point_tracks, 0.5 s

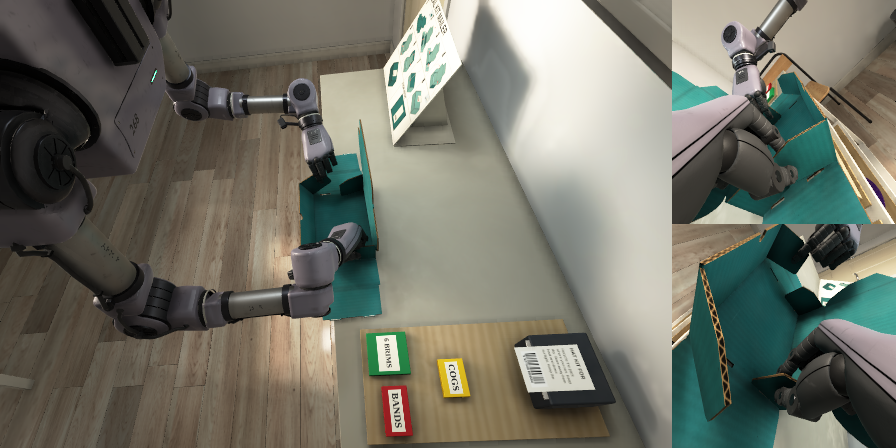R 49 72 817, 52 44 73, 3 -87 50, 0, tips 11 42 123, 21 52 125, 5 45 62, -12 43 56, -28 40 51. L -37 -128 927, 30 71 63, -6 -65 76, 0, tips 15 -38 123, 21 -51 125, 5 -43 72, -11 -40 64, -27 -38 57. Base. Camera 1559, -8 -55 -83
0: (328.8, 231.8, 0.729)
1: (354.9, 256.1, 0.812)
2: (355.0, 248.7, 0.822)
3: (0.011, 0.042, 0.123)
4: (0.021, 0.052, 0.125)
5: (0.005, 0.045, 0.062)
6: (-0.012, 0.043, 0.056)
7: (-0.028, 0.040, 0.051)
10: (306.6, 139.5, 0.851)
11: (321.7, 175.2, 0.935)
12: (322.0, 179.1, 0.920)
13: (0.015, -0.038, 0.123)
14: (0.021, -0.051, 0.125)
15: (0.005, -0.043, 0.072)
16: (-0.011, -0.040, 0.064)
17: (-0.027, -0.038, 0.057)
base: (0.000, 0.000, 0.000)

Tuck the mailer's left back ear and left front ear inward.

0: (328.5, 233.4, 0.736)
1: (353.9, 257.7, 0.819)
2: (353.9, 250.4, 0.829)
3: (0.019, 0.072, 0.107)
4: (0.018, 0.022, 0.106)
6: (-0.012, 0.042, 0.056)
7: (-0.027, 0.039, 0.051)
10: (325.2, 143.7, 0.846)
11: (325.7, 180.1, 0.935)
12: (326.0, 184.4, 0.921)
13: (0.018, -0.065, 0.110)
14: (0.018, -0.021, 0.107)
15: (0.005, -0.043, 0.067)
16: (-0.011, -0.040, 0.059)
17: (-0.027, -0.038, 0.055)
